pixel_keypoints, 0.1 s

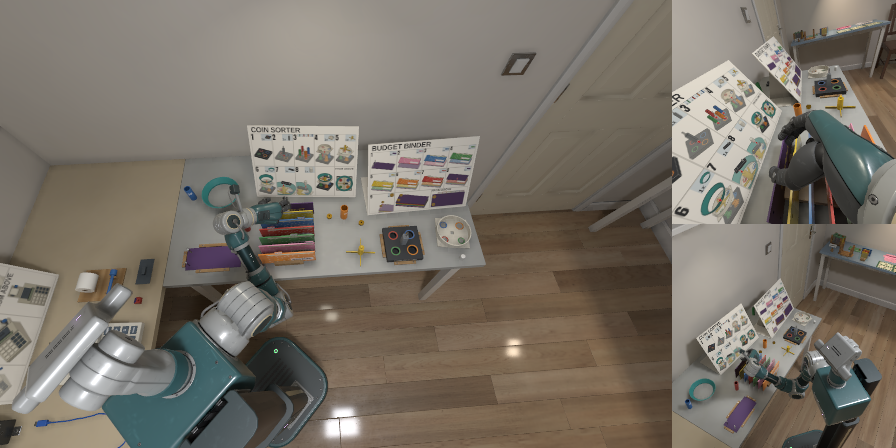R -216 -85 1138, 6 -38 92, 100 7 -4, 43, tips 15 18 124, 23 75 126, 6 76 125, -10 40 66, -21 39 59. Base. Camera 1151, 1 -45 -89

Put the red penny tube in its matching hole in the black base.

R425485495427467496441467496t500500500i500500500r500500500l500501499 B500500500
